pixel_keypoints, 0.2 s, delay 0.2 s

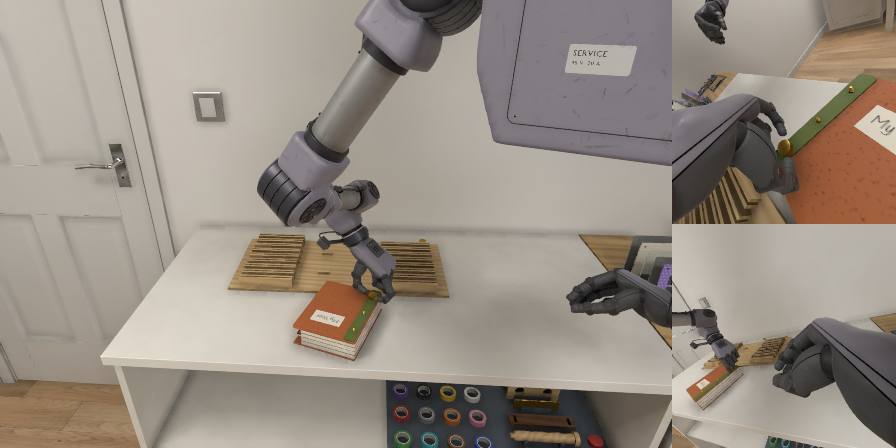R 427 139 793, -81 36 47, 16 -62 77, 4, tips 15 37 125, 21 57 125, 5 57 125, -12 57 122, -30 58 110. L 88 171 1045, 1 89 46, -83 -25 50, 19, tips 16 -22 109, 23 -68 110, 5 -44 67, -12 -42 59, -28 -39 54. Base. Camera 690, -2 -89 -46

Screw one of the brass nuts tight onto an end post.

R815585500t500500500i500500500m500499500r500500500l500500500 L537541502529609489542605514t500499500i500499500m500500506r500501506l500502505 B500500500
